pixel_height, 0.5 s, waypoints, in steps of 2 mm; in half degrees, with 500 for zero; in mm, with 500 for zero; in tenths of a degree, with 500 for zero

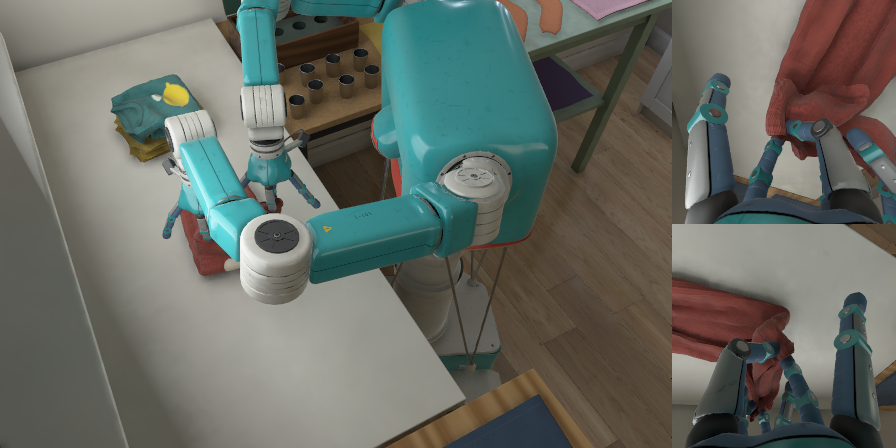R -112 884 730, 1 98 -18, 3 -18 -98, 1, tips 0 -15 121, 82 0 120, 0 -1 122, -76 0 122. L -226 891 670, 0 98 -18, -4 18 98, 0, tips 0 10 122, 76 0 122, 0 -3 125, -76 0 122. Base. Camera 1799, 1 79 61, 100 -1 0

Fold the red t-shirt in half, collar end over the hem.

R272205458500499500499t500519488i503500497m500471472r500500500 L208233454500499500499t500478485i500500500m500535469r500500500 B499500501
